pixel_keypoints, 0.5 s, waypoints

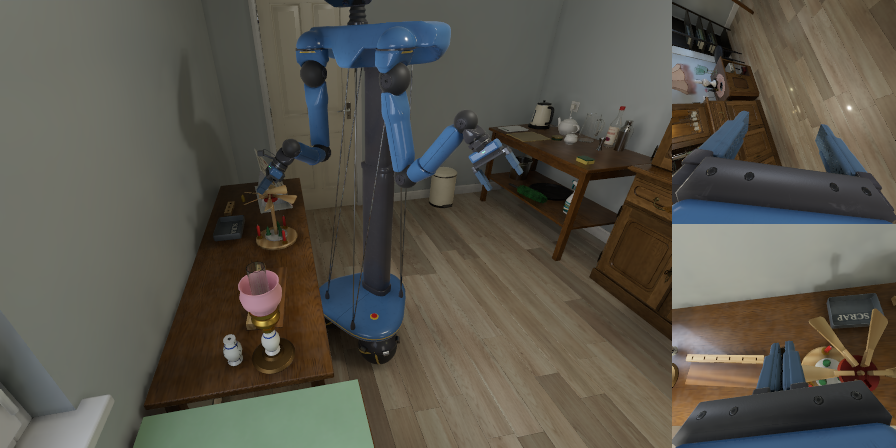R -321 -145 1421, -62 75 24, -25 -48 84, 7. L 543 -146 1079, 53 85 -3, -61 41 68, 94. Base. Camera 1668, -5 -86 -50

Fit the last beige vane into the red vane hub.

R440414503425448506424446499 L644383504649442503681416504 B454434571
